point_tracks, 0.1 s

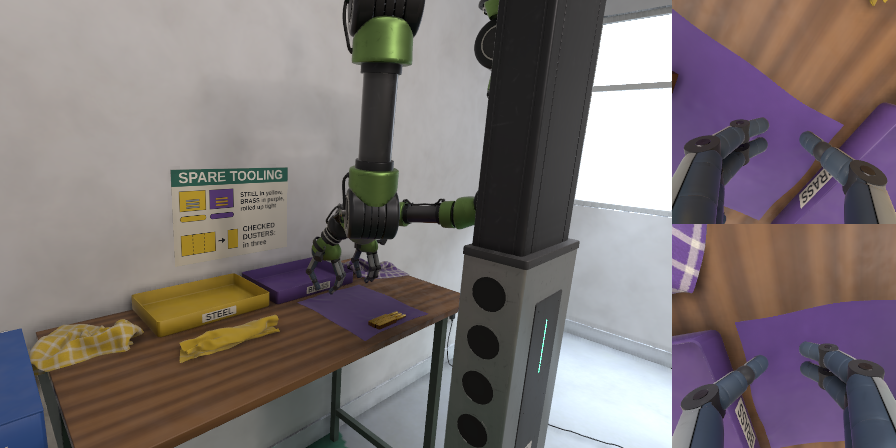R 95 174 1343, -4 98 20, 61 18 -77, 32, tips 0 -25 145, 12 24 147, -12 24 147. L -32 188 1197, -3 98 20, -93 -10 34, 32, tips 0 25 145, 12 -24 147, -12 -24 147. Base. Camera 1344, 4 -98 -21
0: (365.2, 240.2, 1.318)
1: (358.2, 272.5, 1.363)
2: (368.5, 276.9, 1.323)
3: (0.000, -0.025, 0.145)
4: (0.012, 0.024, 0.147)
5: (-0.012, 0.024, 0.147)
10: (325.4, 247.0, 1.173)
11: (316.3, 284.3, 1.206)
12: (332.3, 287.0, 1.188)
13: (0.000, 0.025, 0.145)
14: (0.012, -0.024, 0.147)
15: (-0.012, -0.024, 0.147)
base: (0.000, 0.000, 0.000)

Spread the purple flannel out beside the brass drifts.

0: (363.4, 242.6, 1.321)
1: (356.2, 274.8, 1.365)
2: (367.0, 279.2, 1.326)
4: (0.012, 0.024, 0.146)
10: (322.0, 248.5, 1.183)
11: (314.0, 284.7, 1.222)
12: (327.9, 288.6, 1.194)
15: (-0.012, -0.025, 0.147)
